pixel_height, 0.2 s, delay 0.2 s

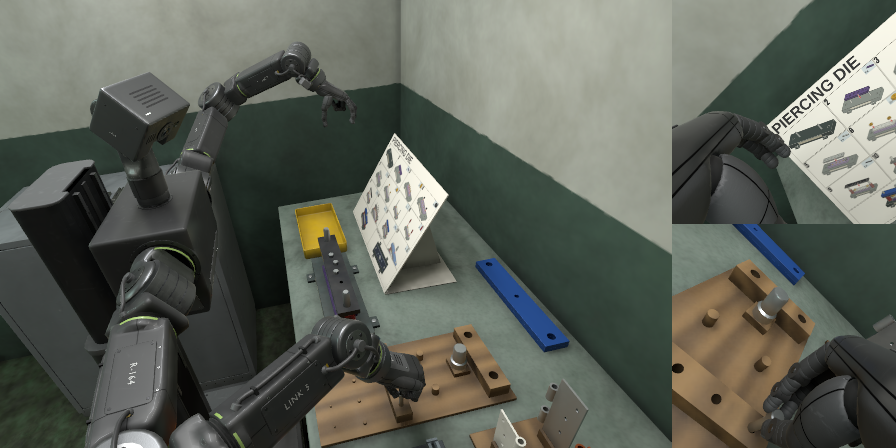R 59 619 405, 0 100 0, 98 0 20, 4, tips 13 30 104, 20 45 105, 5 48 105, -8 34 50, -18 34 45. L -23 346 1083, 0 100 0, -98 0 -19, 65, tips 13 0 104, 20 -78 105, 5 -78 105, -8 -34 56, -18 -33 50. Base. Camera 680, -5 54 84, 100 9 0

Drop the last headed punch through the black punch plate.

R396360121500500500496t501511497i499494498m500494497r500501497l500501498 L338120334500500500501t500501500i500499500m500500500r500500499l500500499 B500500500
